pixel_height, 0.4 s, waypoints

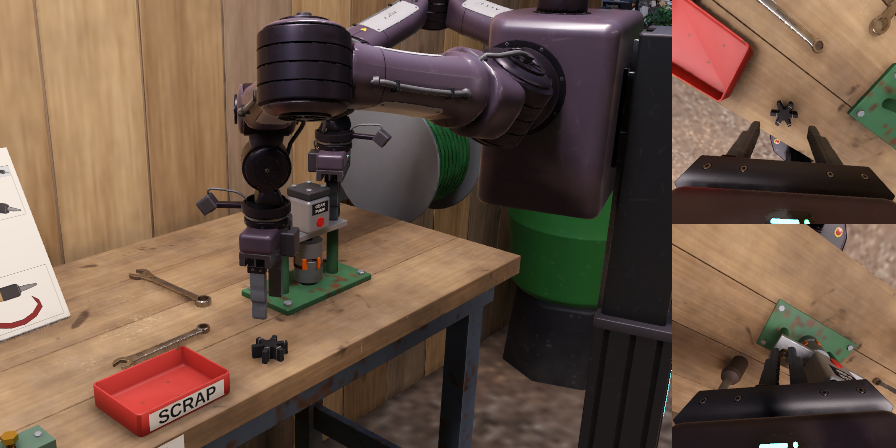R 2 447 1333, 0 100 0, -14 0 -99, 12. L -94 484 1032, 0 100 0, 22 0 98, 68. Base. Camera 578, 0 33 94, 100 -1 0

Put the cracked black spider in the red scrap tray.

R332211131500502500515 L267298094 B500500500
